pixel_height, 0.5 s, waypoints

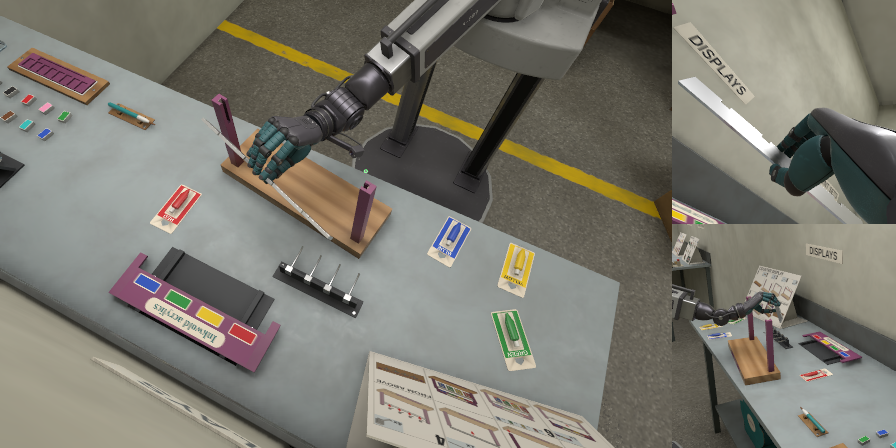R -95 590 401, -64 39 -67, -21 -92 -33, 17, tips 16 30 122, 20 63 123, 4 62 123, -12 61 119, -28 59 108. Base. Camera 820, 4 89 46, 100 -5 0

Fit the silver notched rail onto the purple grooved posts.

R286130268464484526485t499518493i500489497m500496499r500497499 B500500500
